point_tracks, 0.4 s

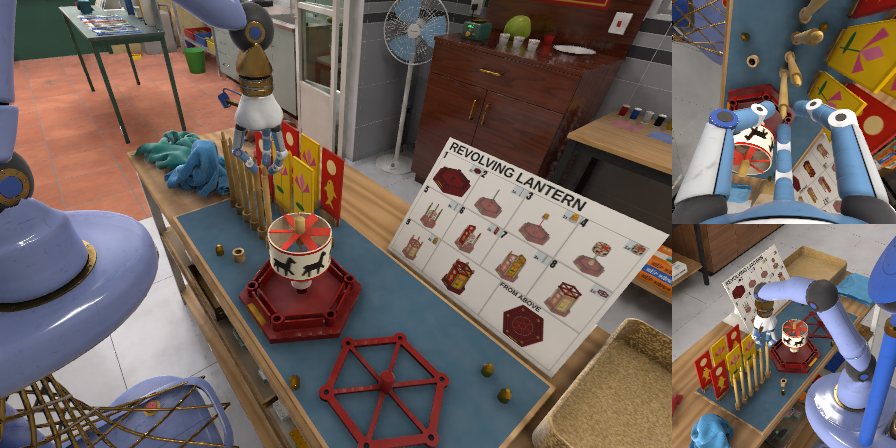R -150 -123 735, -4 79 62, 88 -26 39, 25, tips 0 -20 147, 18 10 147, -18 10 147. Base. Camera 1396, 4 -79 -62
0: (257.7, 106.7, 0.661)
1: (252.4, 165.9, 0.726)
2: (273.2, 161.7, 0.744)
3: (0.000, -0.020, 0.147)
4: (0.018, 0.010, 0.147)
5: (-0.018, 0.010, 0.147)
base: (0.000, 0.000, 0.000)

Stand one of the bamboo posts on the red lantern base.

0: (259.6, 126.6, 0.685)
1: (257.1, 181.6, 0.753)
2: (272.0, 178.3, 0.766)
3: (0.000, -0.014, 0.147)
4: (0.013, 0.007, 0.147)
5: (-0.013, 0.007, 0.147)
